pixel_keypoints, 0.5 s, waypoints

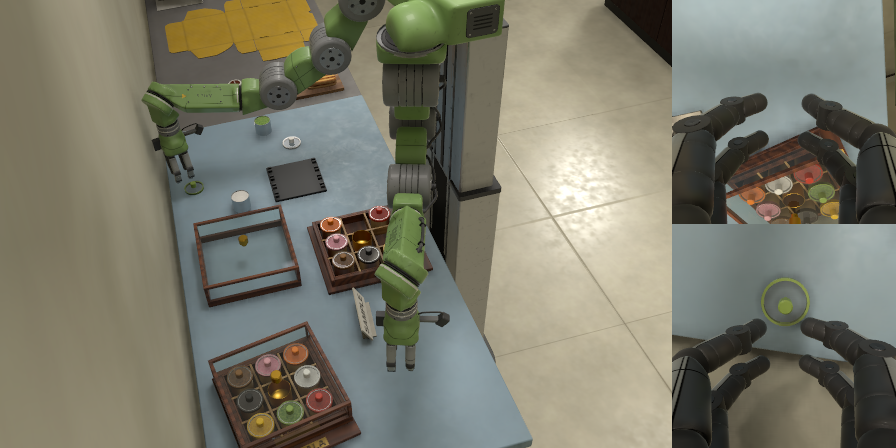R -438 -146 2100, 7 71 70, 44 61 -66, 27, tips 18 -21 146, 18 22 146, -18 21 147, -18 -21 146. L 133 267 1503, 7 71 70, -11 70 -70, 28, tips 19 22 147, 18 -22 147, -18 -21 147, -18 21 147. Base. Camera 1408, -7 -71 -70

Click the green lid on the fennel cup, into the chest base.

R339376503346418504352434502i500499500m500500500r500500500 L566640500565707501566682498i500500500m500500500r500500500 B500500500
